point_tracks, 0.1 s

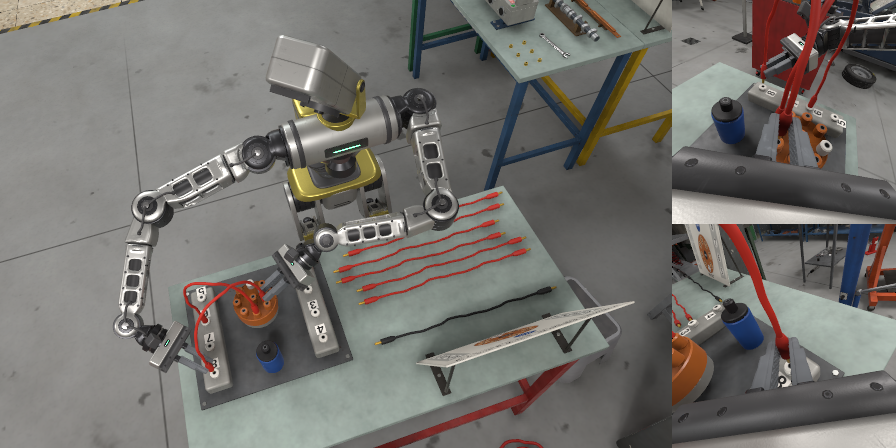R -320 346 1196, 86 49 11, -38 78 -50, 14. L -176 173 1222, -73 67 12, -54 -67 50, 14. Base. Camera 1275, -7 -56 -83
0: (160.7, 341.3, 1.183)
1: (208.4, 357.6, 1.204)
2: (201.2, 370.4, 1.187)
10: (299.3, 260.2, 1.208)
11: (261.7, 286.9, 1.231)
12: (268.1, 297.0, 1.213)
base: (0.000, 0.000, 0.000)

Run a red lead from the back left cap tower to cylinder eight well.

0: (160.7, 341.3, 1.183)
1: (206.9, 360.2, 1.201)
2: (202.7, 367.8, 1.191)
10: (299.4, 260.3, 1.208)
11: (263.0, 289.0, 1.227)
12: (266.8, 295.0, 1.217)
